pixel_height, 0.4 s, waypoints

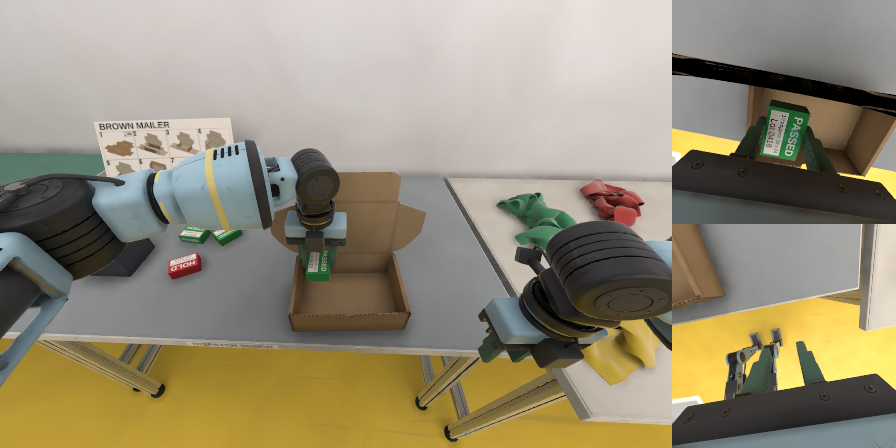R 254 388 136, 0 100 0, 100 0 0, 35. L -37 401 326, -1 100 -1, 100 1 -3, 48. Base. Head 0 42. Camera 519, 0 67 74, 100 0 0

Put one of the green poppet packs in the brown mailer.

R500352131 L328260117500508500488 B500500500
